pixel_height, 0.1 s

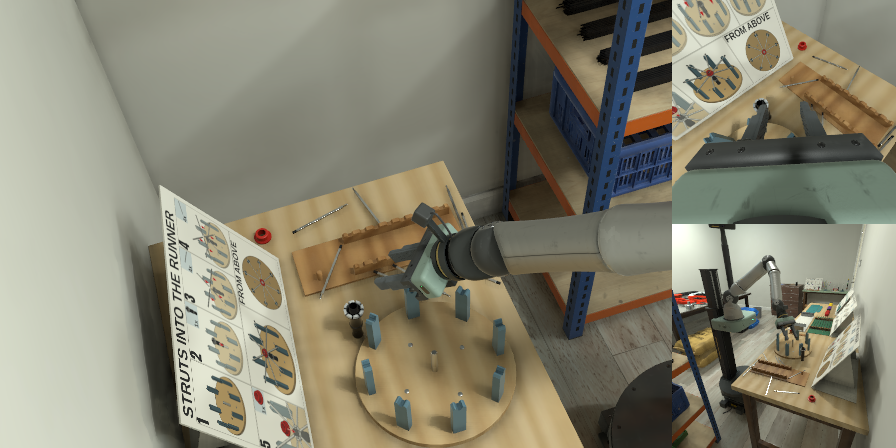R -43 1163 804, -70 63 33, 43 0 90, 46. Base. Camera 1313, -9 79 61, 99 11 0

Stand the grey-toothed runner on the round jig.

R373285139501511500500
